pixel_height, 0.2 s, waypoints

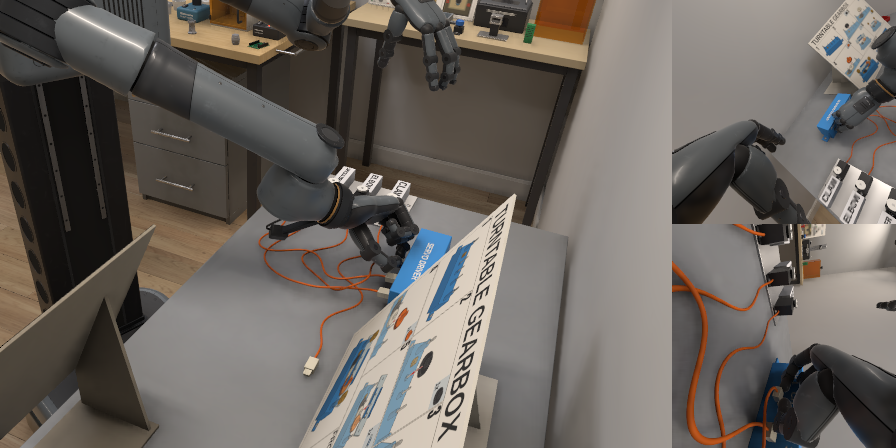R 146 531 721, 67 67 -33, 53 -11 84, 1, tips 17 33 108, 25 55 108, 6 46 63, -14 43 56. L 148 319 961, 0 100 0, -71 0 71, 96, tips 17 13 122, 29 -106 123, 6 -107 125, -18 -107 121. Base. Camera 564, 4 55 84, 100 -8 0

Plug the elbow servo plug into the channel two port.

R406261032500500500499t502511494i500492496m500500500r500500500 L409070245 B500500500
